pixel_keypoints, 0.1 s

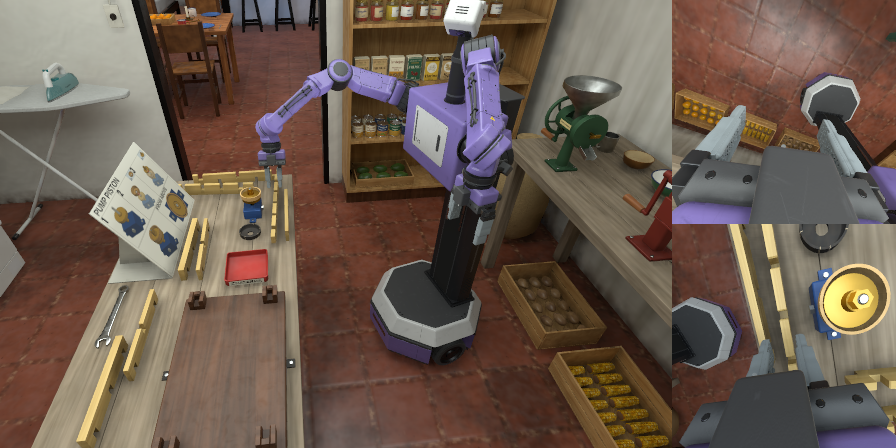R -228 -149 1484, 4 94 34, -100 6 -6, 31. L 313 5 959, 0 79 62, -35 -58 74, 94. Base. Camera 898, 0 -78 -62

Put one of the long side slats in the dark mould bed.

R435393503445440502431442502 L639438500
